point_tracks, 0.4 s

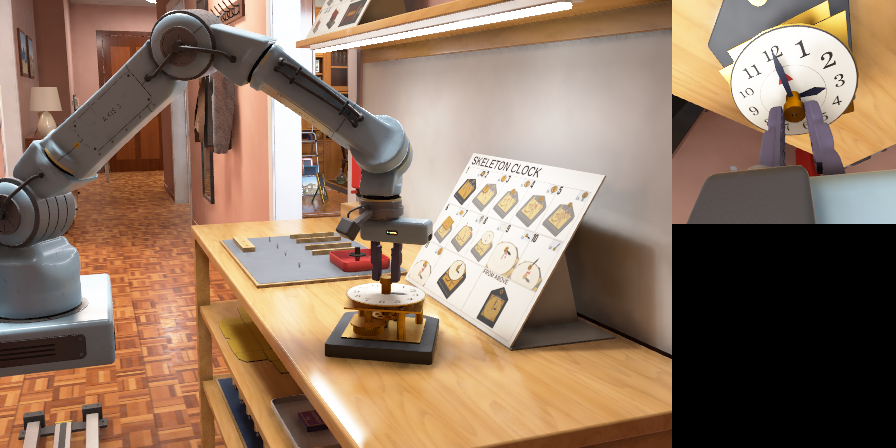R 70 76 1077, 0 98 19, 92 7 -38, 19. Base. Camera 387, 0 -98 -19
0: (380.2, 195.5, 1.054)
1: (367.8, 270.4, 1.084)
2: (391.3, 272.8, 1.069)
base: (0.000, 0.000, 0.000)

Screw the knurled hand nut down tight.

0: (384.0, 194.9, 1.061)
1: (381.2, 269.1, 1.092)
2: (385.5, 272.1, 1.073)
